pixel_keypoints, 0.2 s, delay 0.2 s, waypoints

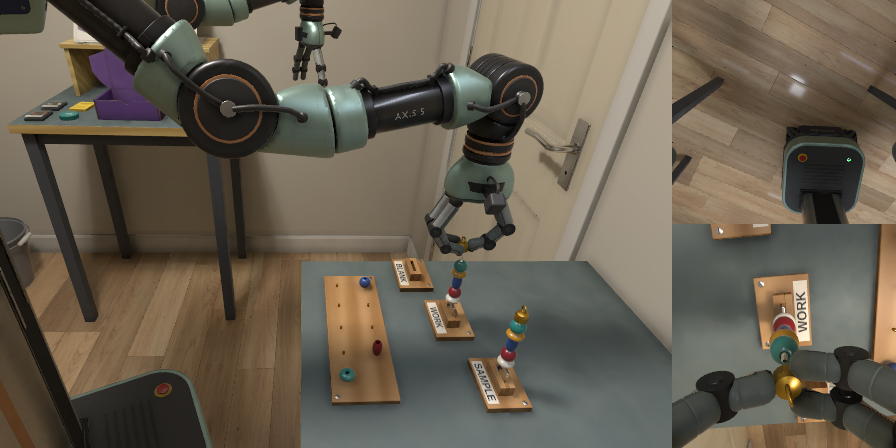R 186 38 651, -4 85 52, -100 -2 -4, 6, tips 0 -13 129, 12 11 130, -12 10 130. L -66 -372 1162, -5 85 52, 46 48 -74, 126, tips 0 75 145, 12 -74 147, -12 -74 147. Base. Camera 502, 4 -85 -52

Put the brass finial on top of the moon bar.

R645437499634547499621546499t500504498i500495497m500496498 L475213500486297500463277500 B500501500
